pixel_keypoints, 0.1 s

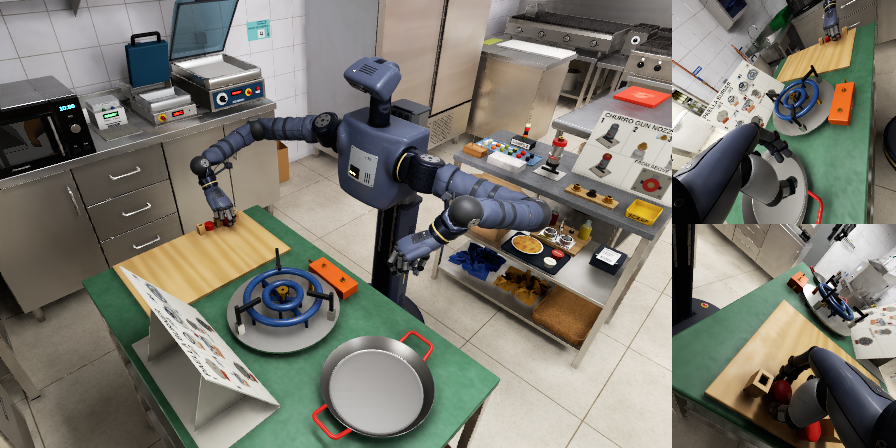R -410 -13 1592, -1 81 58, 69 43 -58, 29, tips 15 23 125, 24 66 126, 6 68 126, -10 40 66, -22 39 59. L 181 118 1072, -2 81 59, 100 3 -1, 27, tips 14 -26 124, 24 -67 125, 6 -68 125, -10 -40 66, -21 -40 59. Base. Camera 1819, 2 -81 -59

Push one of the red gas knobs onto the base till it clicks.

R386453500388491497393497503t501522494i499493497m500491496r500500497l501500498 L576511500578568500563567500t500500500m500500500r500500500l500500500 B500500500
